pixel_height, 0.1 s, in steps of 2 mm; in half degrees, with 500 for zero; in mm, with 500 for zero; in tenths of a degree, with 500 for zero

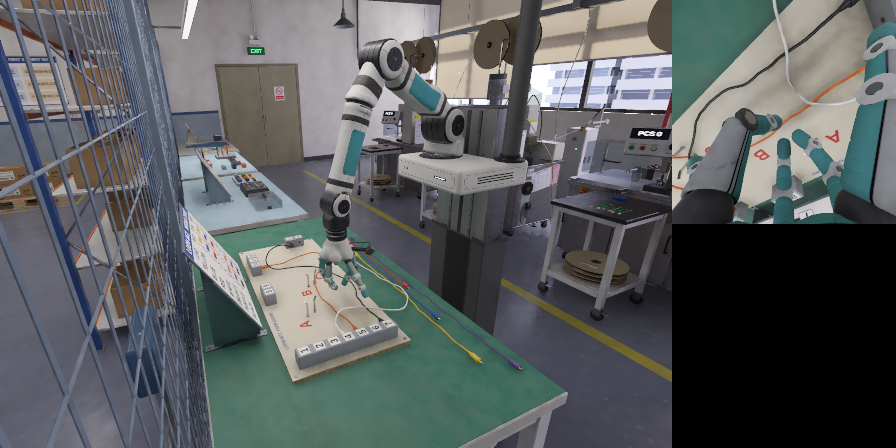R -12 547 932, 0 100 -1, -93 0 -36, 20, tips 0 -17 146, 112 -36 130, 11 15 146, -11 15 146, -110 -36 132. Base. Camera 1443, -1 36 93, 100 4 0

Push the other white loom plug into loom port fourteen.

R337274448501497500501t500499501i501500499m500500500r500500501l497499497 B500500500
